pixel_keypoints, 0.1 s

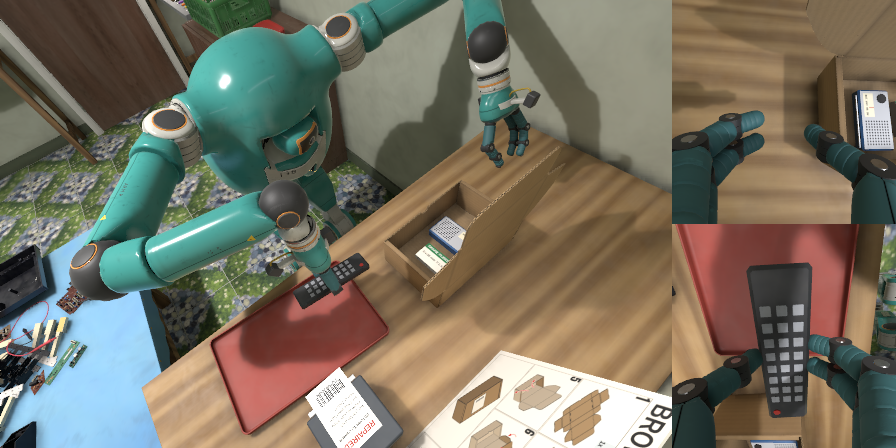R -16 110 660, 25 59 77, -51 -59 63, 38, tips 0 -27 145, 12 28 146, -12 28 146. L 379 -154 729, 38 82 42, -81 52 -28, 35, tips 0 27 146, 12 -25 146, -12 -25 147. Base. Camera 1523, -16 -56 -81

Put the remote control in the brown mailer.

R500502499522571496510550485t500525490i500479493m500479493 L659316501659405500678386502t500500500i500500500m500500500 B500500500
